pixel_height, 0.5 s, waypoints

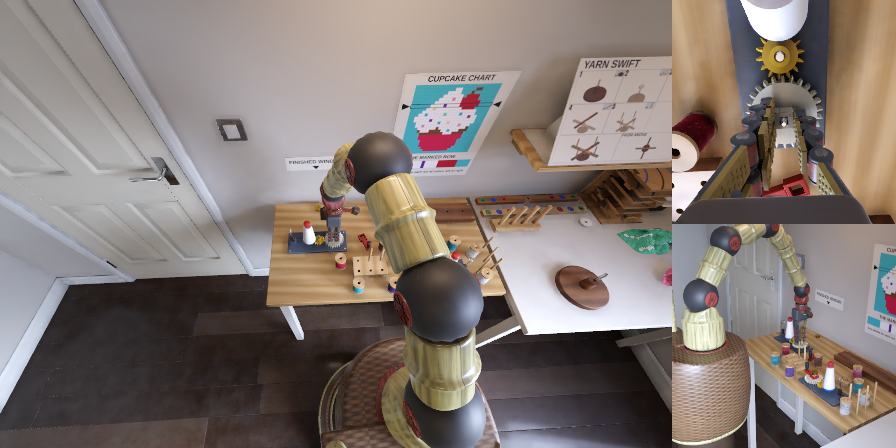R -7 922 584, 0 100 1, -4 -1 100, 17. Base. Camera 977, 0 82 57, 100 0 0

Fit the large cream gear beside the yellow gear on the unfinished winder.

R333235050500496500512 B500500500
